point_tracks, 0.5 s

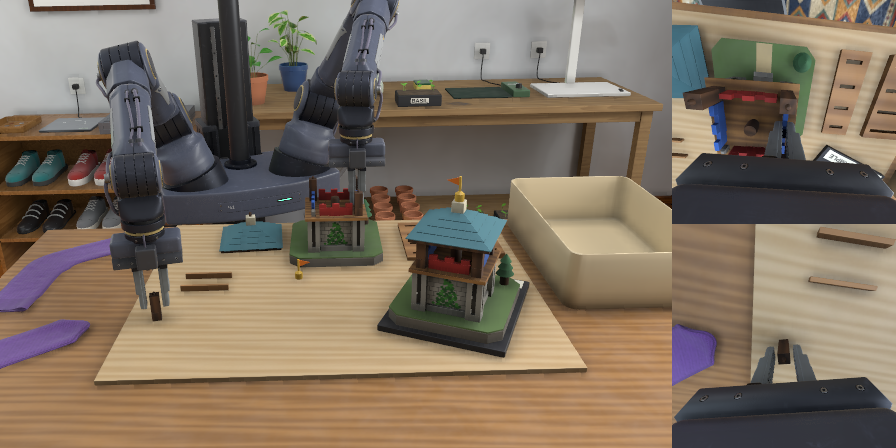R -312 129 1108, 2 92 38, 97 -11 21, 26. L 43 -53 1327, 2 93 38, 100 -3 2, 5. Base. Camera 588, -2 -92 -38
0: (144.3, 234.2, 1.062)
1: (139.8, 300.0, 1.103)
2: (167.2, 296.5, 1.113)
10: (355.4, 140.2, 1.282)
11: (361.9, 196.9, 1.327)
12: (349.7, 197.2, 1.327)
base: (0.000, 0.000, 0.000)

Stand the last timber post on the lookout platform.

0: (144.6, 234.3, 1.062)
1: (147.8, 299.1, 1.106)
2: (159.8, 297.6, 1.110)
10: (355.3, 140.0, 1.281)
11: (370.3, 196.3, 1.328)
12: (341.1, 197.1, 1.327)
